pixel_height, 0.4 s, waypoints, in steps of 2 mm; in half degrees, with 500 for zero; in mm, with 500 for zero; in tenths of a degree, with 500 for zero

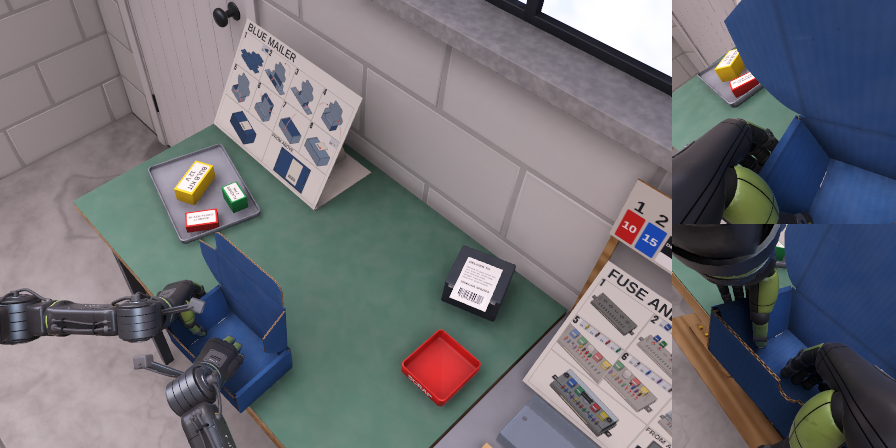R -249 1144 569, -20 97 14, 37 -6 93, 75, tips 15 2 125, 21 92 126, 4 92 125, -12 93 122, -28 94 108. L -280 1136 691, 32 95 7, 7 5 -100, 47, tips 17 -9 125, 21 -76 125, 4 -66 125, -12 -68 121, -28 -68 109. Base. Camera 2012, 0 77 64, 100 0 0

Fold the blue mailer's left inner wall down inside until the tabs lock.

R211374427495501502502t500500500i500500500m497503501r500500500l500500500 L200313439500500500495t497499499i500500500m500508500r500506500l500508500 B500500500
